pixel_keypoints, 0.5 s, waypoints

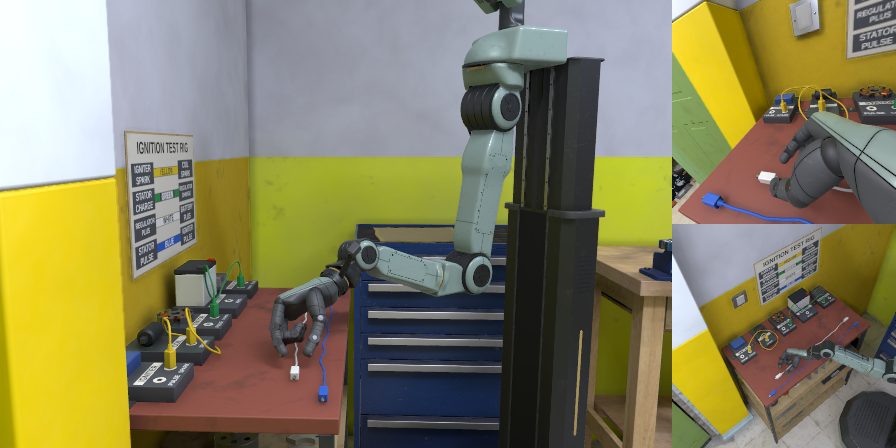R -76 232 1036, 0 76 -64, -100 0 1, 14, tips 20 33 148, 21 80 150, 8 52 89, -13 48 80. Base. Camera 413, 0 -99 -14

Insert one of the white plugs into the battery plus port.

R460623478466708477450708476t500500500i500500500m500501500r500500500 B500500500
